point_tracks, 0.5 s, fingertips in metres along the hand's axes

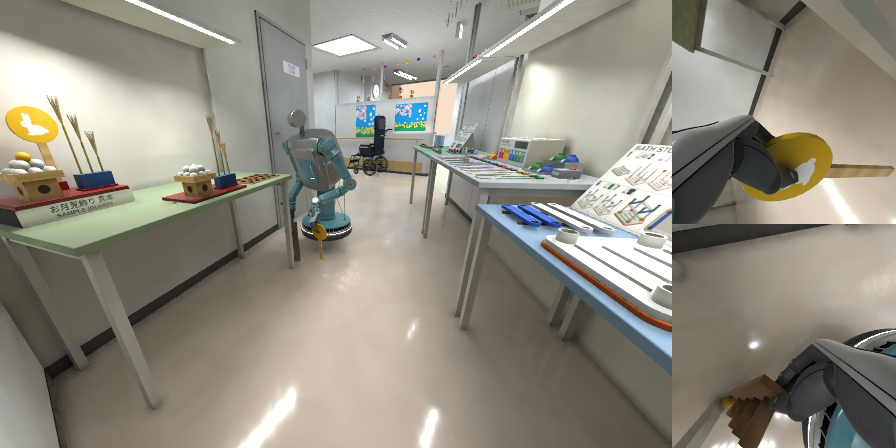R -382 -1 2096, 15 85 -51, -10 53 85, 7, tips 13 32 124, 20 53 125, 4 55 125. L -129 52 1770, 42 90 13, 52 -36 77, 3, tips 14 -35 124, 19 -53 126, 4 -54 125. Base. Camera 1036, -1 -93 -37
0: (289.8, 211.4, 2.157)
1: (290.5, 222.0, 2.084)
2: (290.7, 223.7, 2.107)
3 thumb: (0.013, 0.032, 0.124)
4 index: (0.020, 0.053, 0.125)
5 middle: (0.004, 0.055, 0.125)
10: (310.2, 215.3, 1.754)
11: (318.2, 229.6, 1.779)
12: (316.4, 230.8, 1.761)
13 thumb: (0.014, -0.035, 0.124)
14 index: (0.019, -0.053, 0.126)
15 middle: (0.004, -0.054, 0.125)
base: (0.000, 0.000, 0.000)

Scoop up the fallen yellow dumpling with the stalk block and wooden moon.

0: (289.3, 207.0, 2.156)
1: (290.1, 217.6, 2.086)
2: (290.2, 218.9, 2.102)
3 thumb: (0.020, 0.065, 0.109)
4 index: (0.020, 0.032, 0.114)
5 middle: (0.005, 0.049, 0.122)
10: (312.9, 218.0, 1.742)
11: (320.9, 230.9, 1.795)
12: (320.0, 232.3, 1.778)
13 thumb: (0.016, -0.057, 0.116)
14 index: (0.020, -0.036, 0.118)
15 middle: (0.004, -0.046, 0.121)
